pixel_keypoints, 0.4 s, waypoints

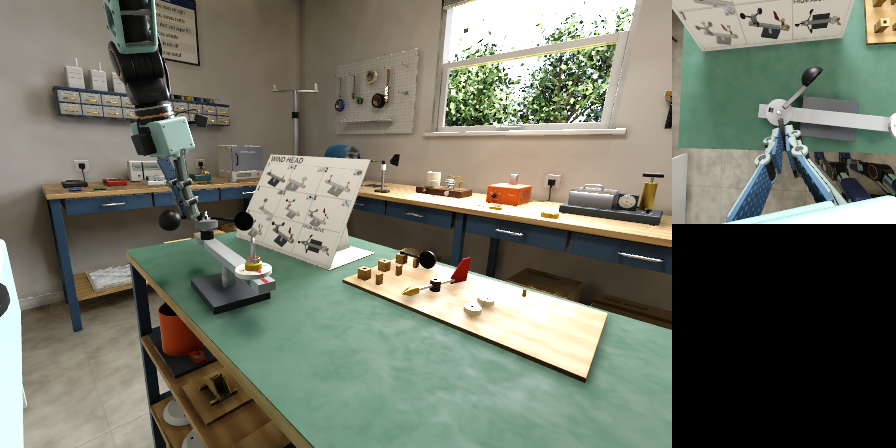R -312 -32 681, 12 89 43, 86 12 -50, 7. Base. Camera 294, 2 -97 -23

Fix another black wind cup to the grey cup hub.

R334399503351481501356483506
